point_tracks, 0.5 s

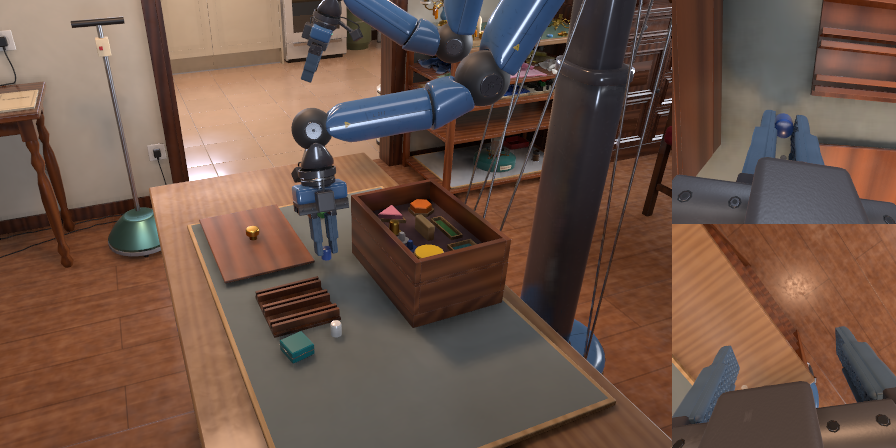R -68 -401 1542, -31 81 50, 9 -50 86, 94. L -19 44 1116, 11 96 24, -96 17 -24, 18. Base. Camera 1436, -2 -87 -50
0: (322.9, 25.2, 1.482)
1: (306.0, 76.0, 1.493)
2: (311.8, 64.1, 1.591)
10: (317.7, 183.9, 1.087)
11: (315.3, 247.7, 1.112)
12: (334.3, 244.2, 1.121)
base: (0.000, 0.000, 0.000)

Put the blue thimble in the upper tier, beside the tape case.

0: (323.2, 25.1, 1.482)
1: (306.2, 75.9, 1.493)
2: (312.0, 64.0, 1.591)
10: (344.5, 135.7, 1.018)
11: (341.5, 204.5, 1.044)
12: (359.2, 202.1, 1.050)
